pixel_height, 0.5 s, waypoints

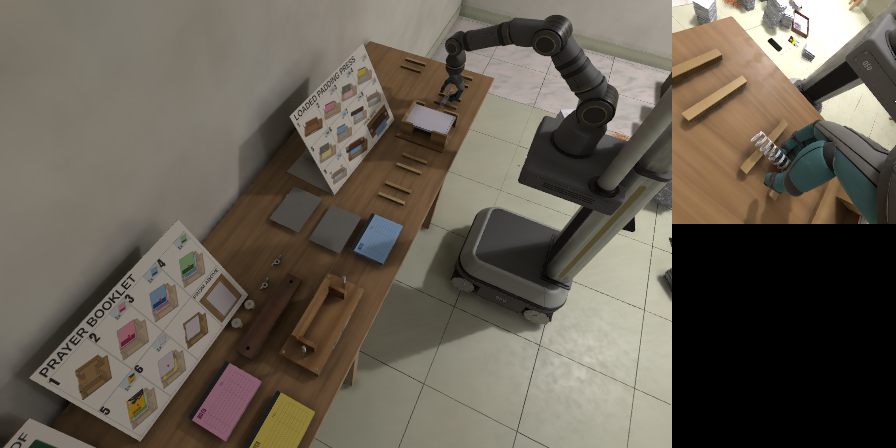R 419 1064 1334, -42 88 23, 77 48 -43, 21, tips 13 22 105, 17 55 105, 4 56 105. Base. Camera 1097, 0 82 57, 100 0 0

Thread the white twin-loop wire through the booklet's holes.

R447095024511500520503t500500500i501505501m500502501
